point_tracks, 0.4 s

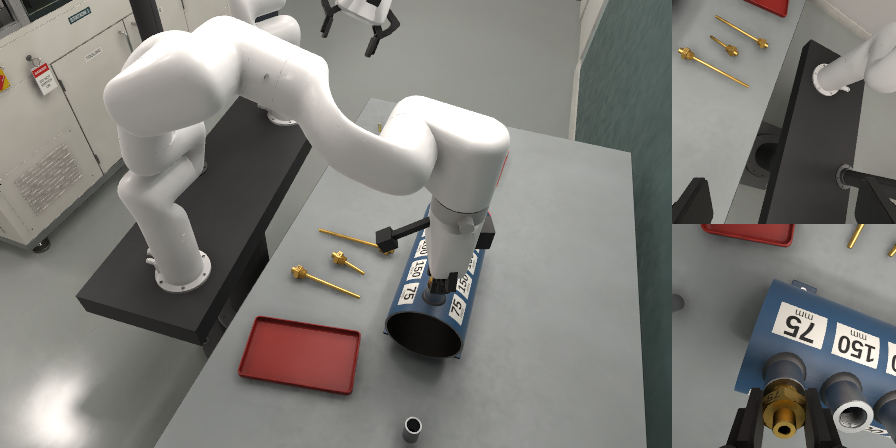R 166 80 749, 0 68 73, 1 -73 68, 27. L 24 -368 948, -37 89 27, -91 -30 -28, 89. Camera 818, 0 -68 -73
0: (453.4, 221.7, 0.661)
1: (441.5, 285.3, 0.733)
2: (437.5, 261.3, 0.765)
10: (370.4, -20.8, 0.916)
11: (322.1, 29.3, 0.933)
12: (371.2, 51.2, 0.963)

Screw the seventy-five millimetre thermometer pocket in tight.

0: (452.5, 222.2, 0.661)
1: (442.0, 289.1, 0.729)
2: (435.3, 258.5, 0.770)
